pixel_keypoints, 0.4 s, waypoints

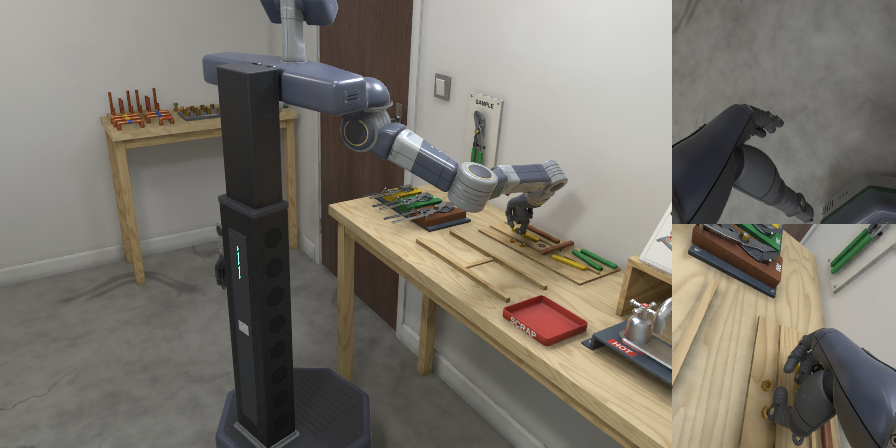R 520 21 1706, 0 91 41, -18 -40 90, 9, tips 18 30 107, 18 64 108, 6 43 74, -10 40 66, -21 39 59. L -378 227 2212, 26 97 -1, 49 -14 -86, 96, tips 15 12 123, 21 -106 124, 4 -106 125, -13 -107 122, -28 -104 102. Base. Camera 1612, 0 -91 -41

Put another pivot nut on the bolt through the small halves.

R680471508677532506672523511t500500500i500500500m500500500r500500499l500500500 L391542500 B500500500
